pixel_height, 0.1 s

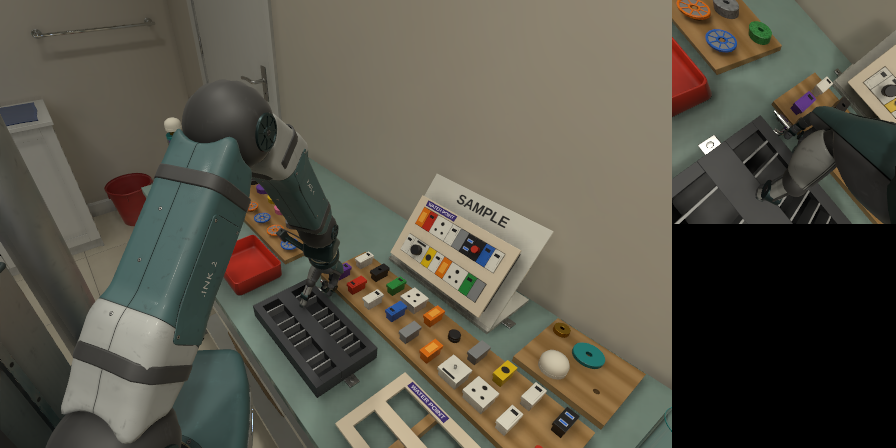R -50 685 669, -33 92 -21, 60 38 71, 54, tips 15 -1 124, 15 94 125, 6 44 74. Base. Camera 718, -1 58 81, 100 1 0

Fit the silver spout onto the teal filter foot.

R314292033500497500501t500500500i500500500m500500500 B500500500
